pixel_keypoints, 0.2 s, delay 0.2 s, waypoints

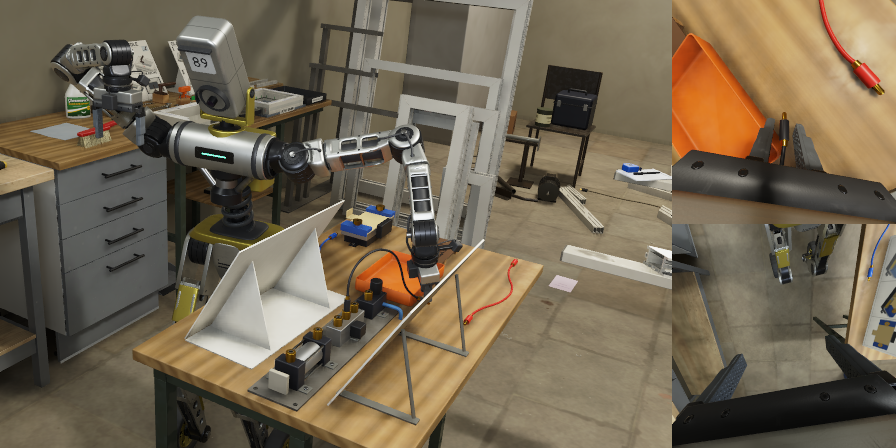R -547 -220 1790, -7 93 37, 94 19 -28, 110. L 234 178 1833, 10 74 66, 13 65 -75, 27. Base. Camera 865, 7 -93 -37

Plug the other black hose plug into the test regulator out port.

R282298500 L585561501587613507585605496 B500500500
